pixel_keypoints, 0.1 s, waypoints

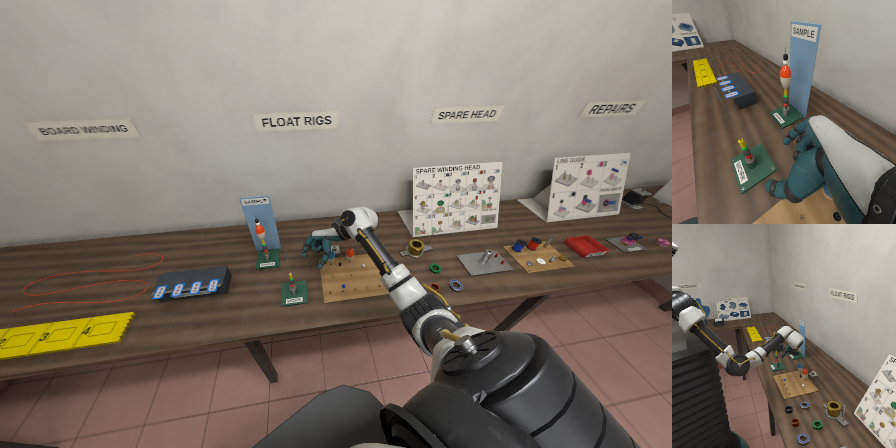R -79 119 752, -38 90 19, -75 -42 51, 40, tips 15 9 124, 15 84 125, 7 43 71, -10 41 62, -21 39 58. Base. Head -34 40. Camera 707, 1 -75 -66

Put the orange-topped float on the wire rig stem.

R509490545504544540489530543t500499500i500501500m500500503r500500502l501500501 B500500500 E503499
